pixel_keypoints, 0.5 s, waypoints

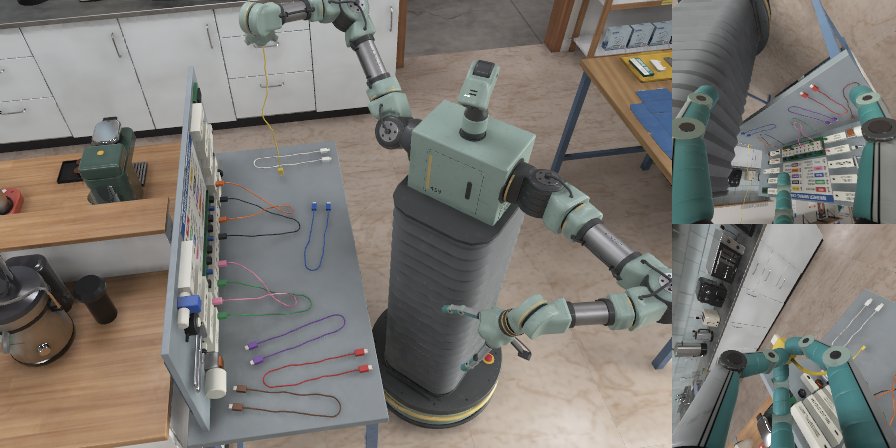R -229 -578 1701, -8 -15 99, 12 98 16, 4, tips 0 -2 140, 14 2 146, -14 4 146. L 328 270 1363, -37 32 87, -22 88 -42, 142, tips 0 82 147, 71 -41 147, -71 -41 147. Base. Camera 1491, -4 -67 -74

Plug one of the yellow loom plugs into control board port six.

R413229537422225532422242534t500506496i471493482m529490480 L662650500 B500500500
